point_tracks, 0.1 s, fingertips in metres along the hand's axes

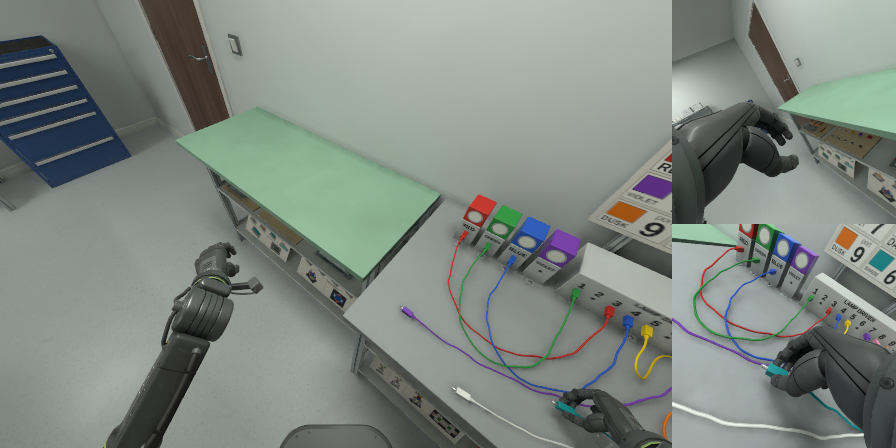R 453 359 501, -20 53 82, 56 -62 54, 8, tips 13 28 104, 20 49 105, 5 50 104, -8 35 48, -18 34 43. L -237 84 596, 3 18 98, 47 86 -17, 21, tips 12 -23 104, 20 -56 105, 6 -56 105, -8 -34 55, -18 -33 50. Base. Head 0 48. Camera 1514, 0 -67 -74
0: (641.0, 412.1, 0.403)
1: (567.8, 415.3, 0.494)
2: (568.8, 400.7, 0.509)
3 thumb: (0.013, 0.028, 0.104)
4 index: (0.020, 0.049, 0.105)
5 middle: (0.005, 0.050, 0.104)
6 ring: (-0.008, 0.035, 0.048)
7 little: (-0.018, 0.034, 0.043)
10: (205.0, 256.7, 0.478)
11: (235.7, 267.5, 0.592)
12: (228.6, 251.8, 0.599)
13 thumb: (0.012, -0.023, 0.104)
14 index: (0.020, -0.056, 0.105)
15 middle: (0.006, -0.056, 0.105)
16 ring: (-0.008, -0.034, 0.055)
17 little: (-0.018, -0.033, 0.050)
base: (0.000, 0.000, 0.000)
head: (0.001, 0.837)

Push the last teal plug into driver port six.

0: (671.5, 407.3, 0.390)
1: (590.9, 404.2, 0.489)
2: (593.3, 394.8, 0.497)
3 thumb: (0.015, 0.044, 0.098)
4 index: (0.018, 0.039, 0.101)
5 middle: (0.005, 0.043, 0.101)
7 little: (-0.018, 0.035, 0.043)
10: (205.2, 256.6, 0.478)
11: (235.8, 267.5, 0.592)
12: (228.7, 251.7, 0.599)
